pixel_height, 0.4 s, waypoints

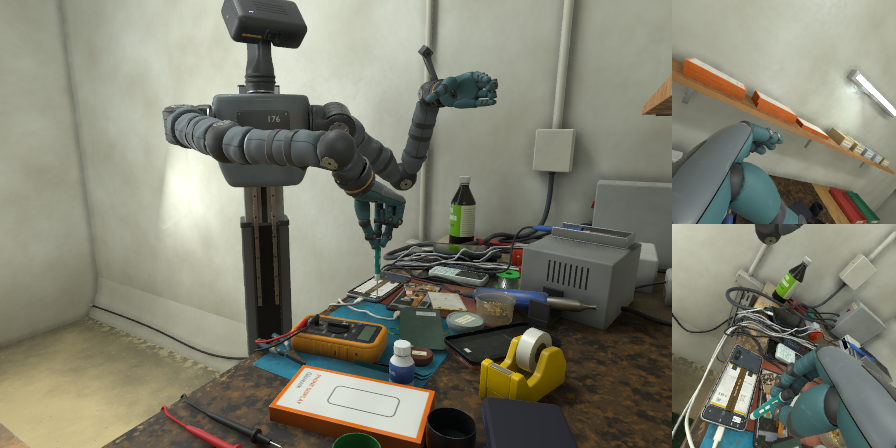R 77 214 811, 9 99 10, 67 -13 73, 1, tips 15 39 124, 25 55 126, 6 53 125, -10 43 56, -22 42 51. L 250 -69 923, -39 24 -89, -87 23 44, 96, tips 15 12 123, 21 -106 124, 4 -106 125, -13 -107 122, -28 -104 102. Camera 342, 0 22 98, 100 1 0

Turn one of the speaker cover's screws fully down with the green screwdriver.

R376242123500500500499t500511496i497492497m500496498r500500500l500500500 L457090411500500500500
